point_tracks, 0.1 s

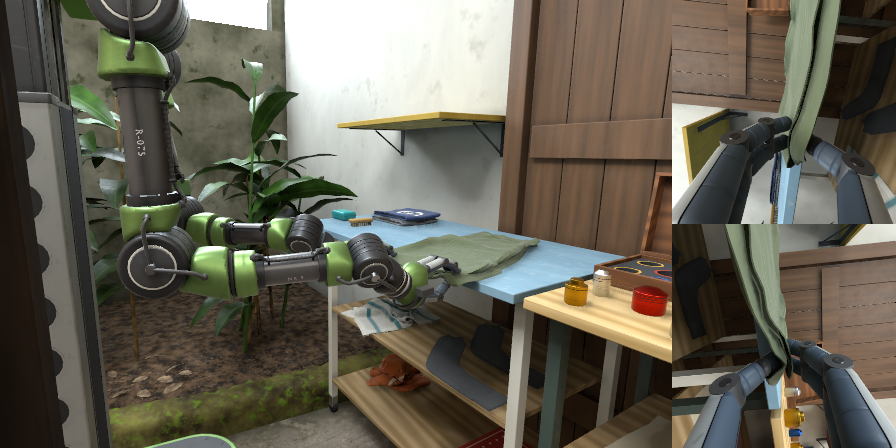R 240 106 855, 81 -12 57, -2 -98 -19, 0, tips 0 -9 146, 12 7 148, -12 8 148. L 135 75 1032, 92 -9 39, 2 98 18, 0, tips 0 17 143, 12 0 145, -12 1 146. Base. Camera 1073, 0 -98 -18
0: (408.3, 285.2, 0.787)
1: (448.5, 277.8, 0.857)
2: (448.9, 268.7, 0.853)
3: (0.000, -0.009, 0.146)
4: (0.012, 0.007, 0.148)
5: (-0.012, 0.008, 0.148)
10: (345.5, 258.4, 0.985)
11: (388.2, 256.4, 1.033)
12: (388.3, 248.7, 1.030)
13: (0.000, 0.017, 0.143)
14: (0.012, 0.000, 0.145)
15: (-0.012, 0.001, 0.146)
base: (0.000, 0.000, 0.000)

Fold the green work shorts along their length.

0: (398.4, 271.5, 0.768)
1: (439.8, 269.4, 0.840)
2: (440.6, 260.0, 0.837)
3: (0.000, 0.019, 0.129)
4: (0.012, -0.015, 0.136)
5: (-0.012, -0.016, 0.136)
10: (336.5, 246.7, 0.967)
11: (379.9, 248.9, 1.017)
12: (380.5, 241.1, 1.014)
13: (0.000, -0.003, 0.134)
14: (0.012, 0.015, 0.137)
15: (-0.012, 0.019, 0.135)
